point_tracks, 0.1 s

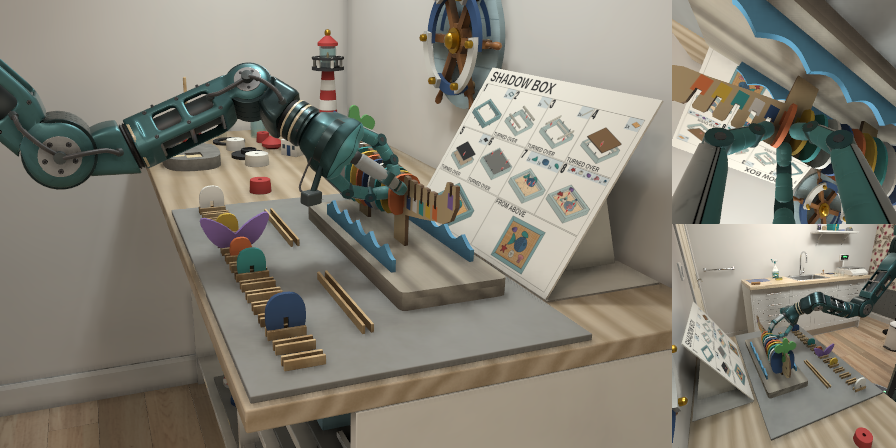R 80 -60 1045, 75 45 48, -39 -29 87, 19, tips 0 -22 152, 14 8 152, -13 7 150. Base. Camera 406, 0 -95 -32
0: (327.9, 141.0, 0.987)
1: (395.7, 185.4, 1.028)
2: (383.5, 179.1, 1.062)
3: (0.000, -0.022, 0.152)
4: (0.014, 0.008, 0.152)
5: (-0.013, 0.007, 0.150)
base: (0.000, 0.000, 0.000)

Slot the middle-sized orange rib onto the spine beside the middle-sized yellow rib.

0: (325.9, 139.5, 0.987)
1: (394.9, 184.5, 1.025)
2: (380.5, 177.1, 1.066)
3: (0.000, -0.020, 0.153)
4: (0.016, 0.010, 0.152)
5: (-0.024, 0.014, 0.153)
